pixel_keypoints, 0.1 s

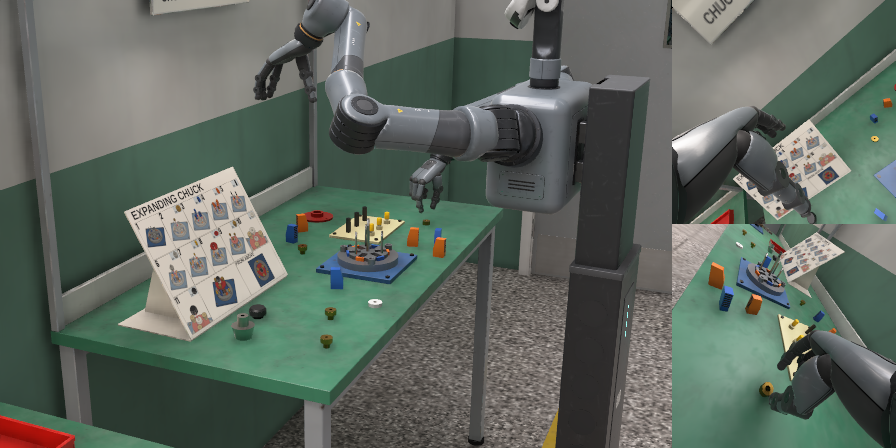R 263 -53 2644, -2 96 28, -82 14 -55, 21, tips 17 21 123, 26 72 125, 6 44 75, -13 40 67. L -105 -290 2040, 0 95 31, 89 14 -44, 96, tips 17 13 122, 29 -106 123, 6 -107 125, -18 -107 121. Base. Camera 813, 0 -95 -31

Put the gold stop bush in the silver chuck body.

R590416501593474500584477502t500501501i500499500m500500500r500500499 L452226500
